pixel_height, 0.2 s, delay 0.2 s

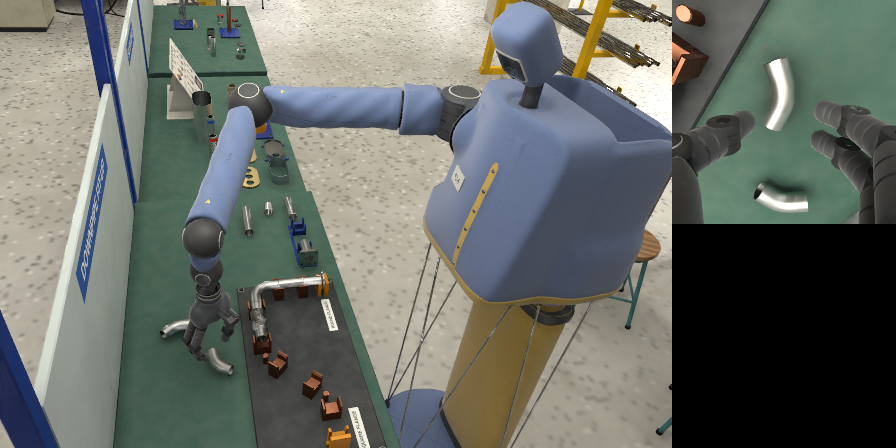R -237 1147 956, 0 100 0, -70 0 -72, 53, tips 0 -38 176, 15 37 178, -15 37 178. Base. Camera 1240, 5 60 80, 100 -8 0

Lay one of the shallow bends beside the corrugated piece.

R215348072500501500499t500500500i500499500m500499500
